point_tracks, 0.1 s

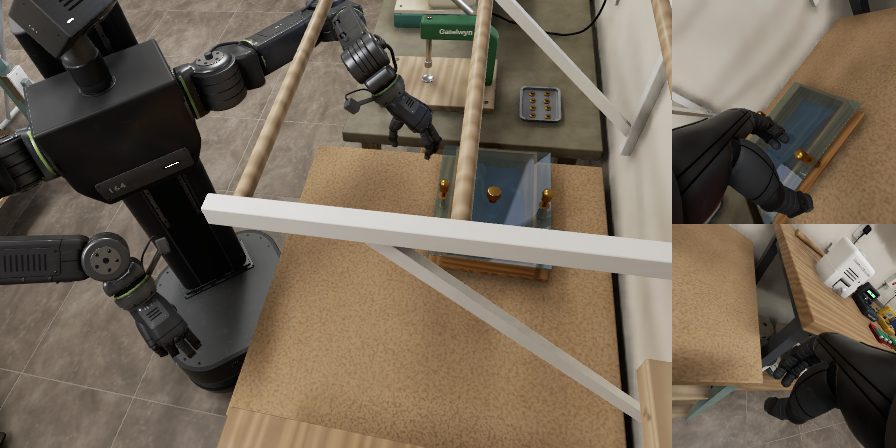R -255 199 883, 13 59 79, 66 55 -51, 20, tips 13 23 105, 20 56 105, 6 55 105, -8 34 55, -18 33 50. L 151 -152 1028, 11 59 80, -88 -32 36, 60, tips 12 -3 104, 20 -75 106, 5 -76 105, -8 -34 55, -18 -33 50. Base. Camera 937, -12 -60 -79
0: (157.8, 306.9, 0.788)
1: (179.8, 331.8, 0.894)
2: (192.0, 347.5, 0.873)
3: (0.013, 0.023, 0.105)
4: (0.020, 0.056, 0.105)
5: (0.006, 0.055, 0.105)
6: (-0.008, 0.034, 0.055)
7: (-0.018, 0.033, 0.050)
10: (411.4, 99.1, 0.932)
11: (392.5, 141.1, 1.042)
12: (429.7, 152.0, 1.014)
13: (0.012, -0.003, 0.104)
14: (0.020, -0.075, 0.106)
15: (0.005, -0.076, 0.105)
16: (-0.008, -0.034, 0.055)
17: (-0.018, -0.033, 0.050)
base: (0.000, 0.000, 0.000)

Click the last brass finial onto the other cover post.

done
